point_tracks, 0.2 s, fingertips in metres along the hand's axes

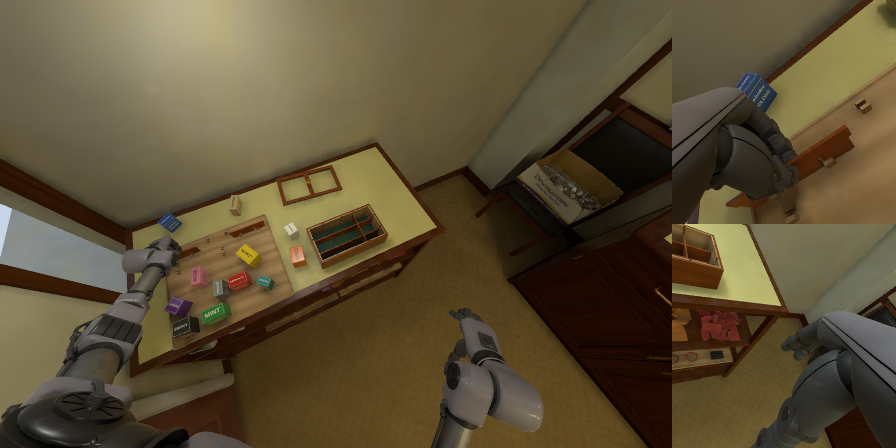R 318 301 610, 0 47 88, 34 -83 45, 96, tips 15 -12 123, 26 105 124, 5 106 125, -16 106 122, -40 102 103. L -648 120 932, 0 47 88, 42 80 -43, 0, tips 15 -38 124, 21 -53 125, 5 -53 125, -11 -40 65, -27 -38 59. Base. Camera 1783, 0 -47 -88
0: (477.9, 332.4, 0.505)
1: (450.7, 358.1, 0.585)
2: (455.3, 312.9, 0.636)
3 thumb: (0.015, -0.012, 0.123)
4 index: (0.026, 0.105, 0.124)
5 middle: (0.005, 0.106, 0.125)
6 ring: (-0.016, 0.106, 0.122)
7 little: (-0.040, 0.102, 0.103)
10: (157.5, 240.3, 0.827)
11: (177.9, 254.2, 0.928)
12: (177.3, 250.0, 0.937)
13 thumb: (0.015, -0.038, 0.124)
14 index: (0.021, -0.053, 0.125)
15 middle: (0.005, -0.053, 0.125)
16 ring: (-0.011, -0.040, 0.065)
17 little: (-0.027, -0.038, 0.059)
base: (0.000, 0.000, 0.000)

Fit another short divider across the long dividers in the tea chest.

0: (477.9, 332.4, 0.505)
1: (450.7, 358.1, 0.585)
2: (455.4, 312.9, 0.636)
10: (157.5, 240.4, 0.827)
11: (177.9, 254.3, 0.928)
12: (177.3, 250.1, 0.937)
13 thumb: (0.021, -0.076, 0.102)
14 index: (0.020, -0.035, 0.115)
15 middle: (0.005, -0.035, 0.113)
16 ring: (-0.011, -0.040, 0.062)
17 little: (-0.027, -0.038, 0.056)
